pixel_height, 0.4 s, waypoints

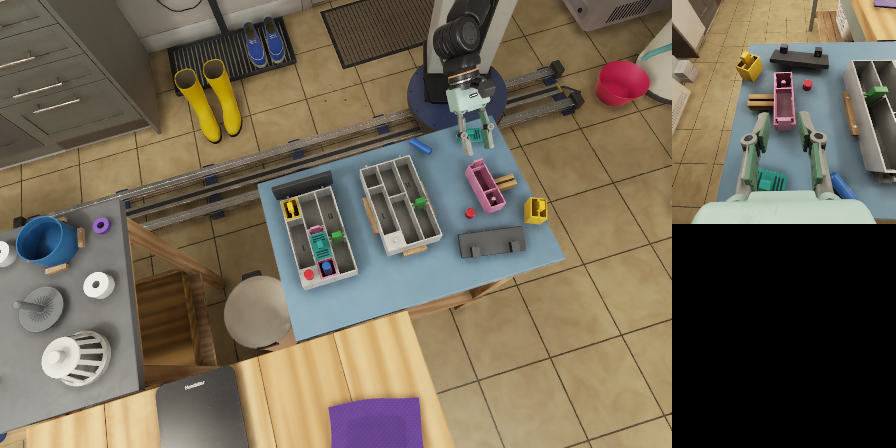R 261 793 466, 26 60 -76, -95 0 -33, 36. Base. Camera 882, -7 94 34, 100 7 0

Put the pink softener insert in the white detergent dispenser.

R477156062500500500500 B500500500
